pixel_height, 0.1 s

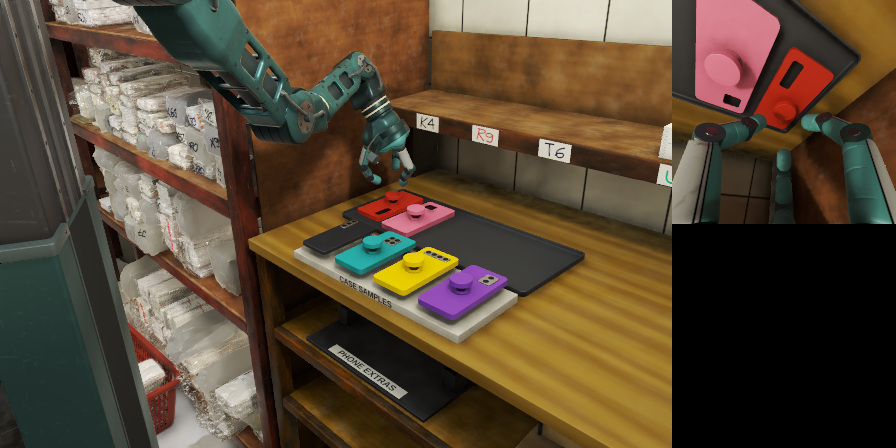R 97 442 1189, 13 93 33, -64 -18 75, 48, tips 0 -32 153, 28 16 152, -28 16 152. Base. Camera 529, -2 42 91, 100 6 0

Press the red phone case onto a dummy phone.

R391179072500500500501t500500500i500500500m500501500 B500500500
